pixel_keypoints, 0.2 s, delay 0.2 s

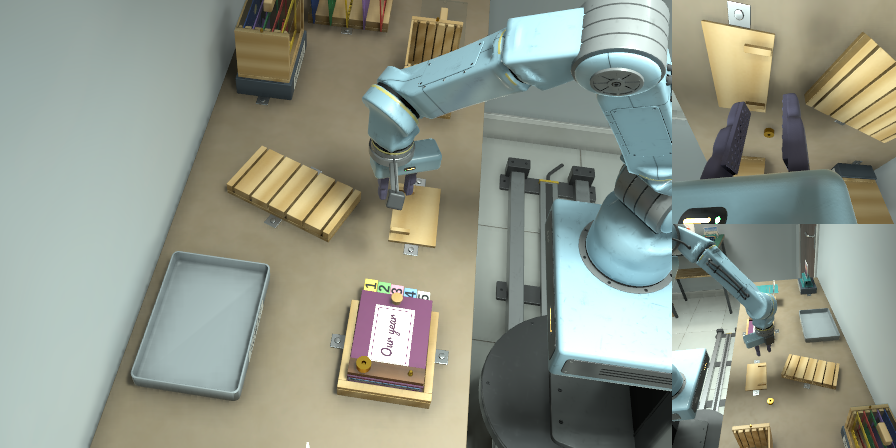R 81 -54 1262, -3 62 78, -97 17 -17, 32. Camera 1859, 3 -62 -78

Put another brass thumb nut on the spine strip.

R560328569562392571545418559
